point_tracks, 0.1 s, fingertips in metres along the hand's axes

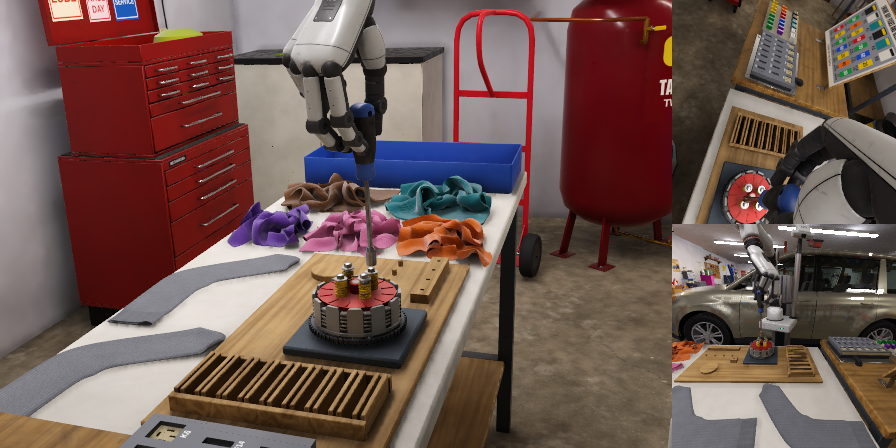R 36 -124 1007, 25 82 51, -62 54 -57, 26, tips 21 44 176, 34 91 178, 8 92 178, -14 58 82, -30 58 75. Base. Camera 506, -4 -95 -30
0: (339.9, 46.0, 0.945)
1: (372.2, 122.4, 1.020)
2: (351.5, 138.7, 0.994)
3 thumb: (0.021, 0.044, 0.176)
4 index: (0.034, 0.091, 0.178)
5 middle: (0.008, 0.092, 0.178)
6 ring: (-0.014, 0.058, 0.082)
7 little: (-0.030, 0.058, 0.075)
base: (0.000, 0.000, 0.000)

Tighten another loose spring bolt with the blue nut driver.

0: (333.6, 45.1, 0.936)
1: (367.9, 126.7, 0.998)
2: (349.7, 137.1, 0.985)
3 thumb: (0.023, 0.060, 0.172)
4 index: (0.032, 0.082, 0.175)
5 middle: (0.008, 0.082, 0.174)
6 ring: (-0.015, 0.059, 0.080)
7 little: (-0.030, 0.059, 0.073)
